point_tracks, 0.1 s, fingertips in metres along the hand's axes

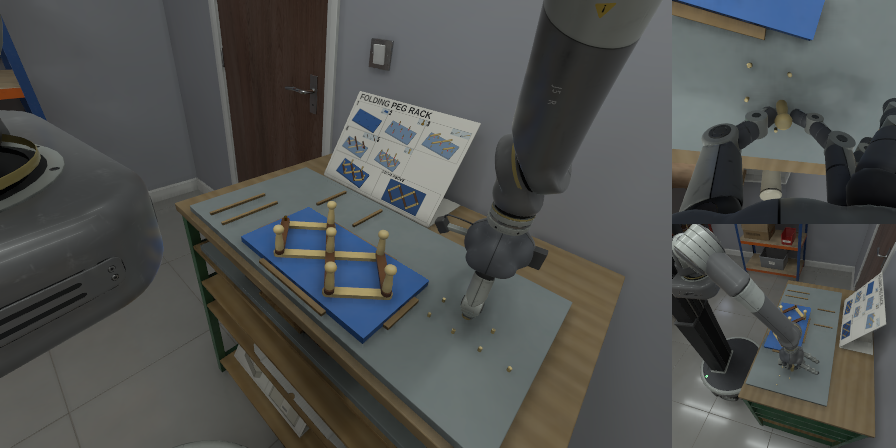R 254 140 592, -2 80 60, 57 -48 67, 16, tips 0 -21 176, 30 124 157, 0 18 178, -30 122 160. Base. Camera 493, 6 -83 -56
0: (494.4, 250.3, 0.520)
1: (470.5, 305.7, 0.580)
2: (476.2, 293.0, 0.605)
3 thumb: (0.000, -0.021, 0.176)
4 index: (0.030, 0.124, 0.157)
5 middle: (0.000, 0.018, 0.178)
6 ring: (-0.030, 0.122, 0.160)
base: (0.000, 0.000, 0.000)

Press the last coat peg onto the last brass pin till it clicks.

0: (494.4, 250.2, 0.520)
1: (471.2, 304.1, 0.583)
2: (475.6, 294.4, 0.601)
3 thumb: (0.000, -0.016, 0.176)
5 middle: (0.000, 0.013, 0.178)
6 ring: (-0.030, 0.125, 0.157)
base: (0.000, 0.000, -0.001)
